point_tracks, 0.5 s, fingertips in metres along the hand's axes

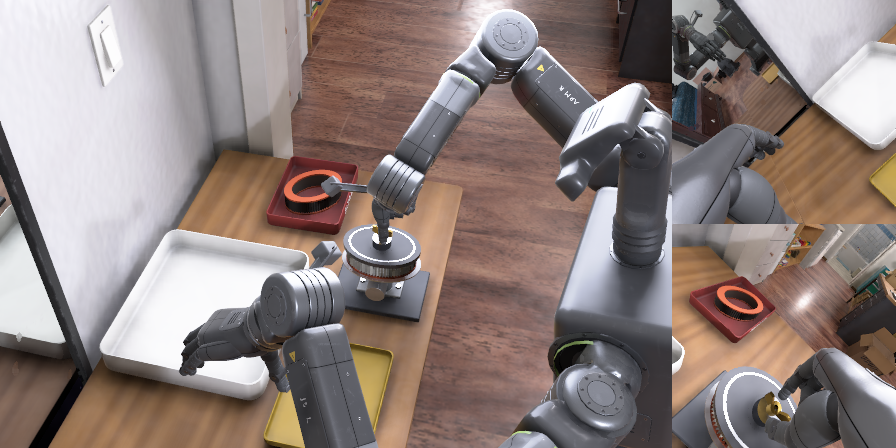R 87 9 1430, 1 73 68, 8 -68 73, 13, tips 16 27 125, 15 66 126, 6 44 65, -10 42 58, -22 41 52. L -121 187 1029, 2 73 68, 91 28 -31, 96, tips 15 12 123, 21 -106 124, 4 -106 125, -13 -107 122, -28 -104 102. Base. Camera 1153, -1 -73 -68
0: (385.5, 176.6, 1.348)
1: (383.0, 234.4, 1.418)
2: (383.6, 221.9, 1.442)
3 thumb: (0.016, 0.027, 0.125)
4 index: (0.015, 0.066, 0.126)
5 middle: (0.006, 0.044, 0.065)
6 ring: (-0.010, 0.042, 0.058)
7 little: (-0.022, 0.041, 0.052)
10: (231.3, 306.6, 0.947)
11: (280.9, 382.9, 1.011)
12: (202.7, 353.0, 1.048)
13 thumb: (0.015, 0.012, 0.123)
14 index: (0.021, -0.106, 0.124)
15 middle: (0.004, -0.106, 0.125)
16 ring: (-0.013, -0.107, 0.122)
17 little: (-0.028, -0.104, 0.102)
base: (0.000, 0.000, 0.000)

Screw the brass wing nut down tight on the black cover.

0: (397.4, 190.3, 1.322)
1: (395.4, 251.1, 1.387)
2: (393.8, 233.0, 1.421)
3 thumb: (0.015, 0.018, 0.124)
4 index: (0.015, 0.075, 0.125)
5 middle: (0.006, 0.043, 0.074)
6 ring: (-0.010, 0.041, 0.065)
7 little: (-0.022, 0.040, 0.058)
10: (231.3, 306.8, 0.947)
11: (280.9, 383.0, 1.011)
12: (202.7, 353.2, 1.047)
